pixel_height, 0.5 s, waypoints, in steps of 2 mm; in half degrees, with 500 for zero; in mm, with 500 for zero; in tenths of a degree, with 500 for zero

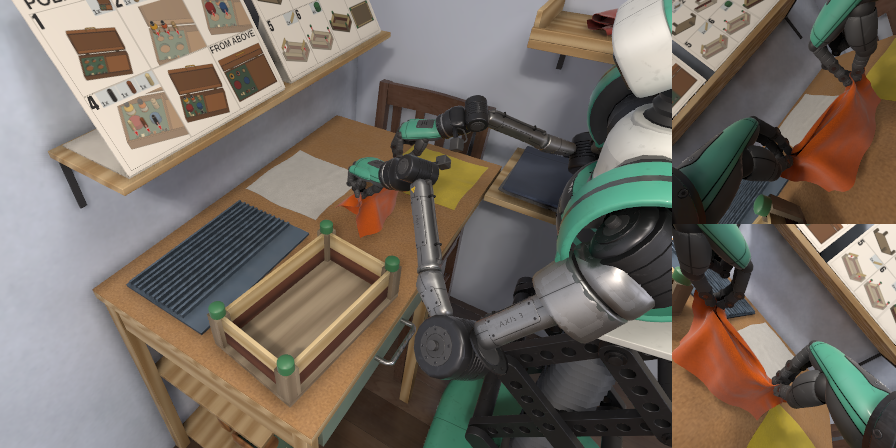R 163 637 997, -26 95 20, -91 -30 27, 0, tips 15 38 125, 24 47 125, 6 50 126, -10 43 56, -22 42 51. L 61 638 854, -26 94 21, 49 32 -81, 0, tips 17 -45 123, 23 -59 124, 6 -52 125, -10 -43 56, -22 -42 51. Base. Camera 1585, 0 65 76, 100 0 0

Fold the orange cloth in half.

R388157470500501499500t506542476i492480490m497479486r500500500l500500500 L350191470500500500500t504465477i498515493m499519488r500500500l501501501 B500500500
